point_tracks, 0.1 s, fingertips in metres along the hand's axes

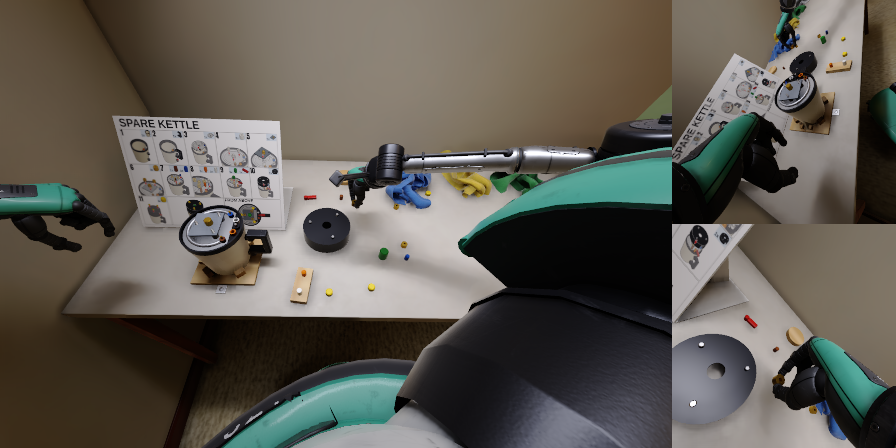R 54 -66 663, -2 63 78, -29 -75 59, 5, tips 15 32 124, 16 59 126, 7 45 63, -10 42 56, -22 41 51. L -458 27 439, -4 63 78, -75 49 -44, 22, tips 15 -21 124, 15 -73 125, 6 -43 74, -10 -40 66, -21 -39 60. Base. Head -32 48. Camera 568, 3 -63 -77
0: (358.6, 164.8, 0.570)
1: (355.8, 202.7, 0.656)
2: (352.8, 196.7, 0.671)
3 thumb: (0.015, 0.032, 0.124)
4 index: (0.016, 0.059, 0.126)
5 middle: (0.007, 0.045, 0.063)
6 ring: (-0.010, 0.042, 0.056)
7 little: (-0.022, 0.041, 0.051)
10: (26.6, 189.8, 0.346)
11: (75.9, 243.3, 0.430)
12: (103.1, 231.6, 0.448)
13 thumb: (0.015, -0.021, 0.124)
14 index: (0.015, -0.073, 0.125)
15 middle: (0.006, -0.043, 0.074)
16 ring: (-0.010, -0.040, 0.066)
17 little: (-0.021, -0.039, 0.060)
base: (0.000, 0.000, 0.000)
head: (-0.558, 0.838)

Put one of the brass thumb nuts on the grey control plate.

0: (344.5, 154.0, 0.531)
1: (343.3, 195.3, 0.618)
2: (340.9, 190.2, 0.630)
3 thumb: (0.017, 0.043, 0.121)
4 index: (0.018, 0.049, 0.122)
7 little: (-0.021, 0.042, 0.050)
10: (26.5, 189.8, 0.346)
11: (75.8, 243.3, 0.430)
12: (103.1, 231.5, 0.448)
14 index: (0.015, -0.071, 0.126)
16 ring: (-0.010, -0.040, 0.065)
17 little: (-0.022, -0.040, 0.059)
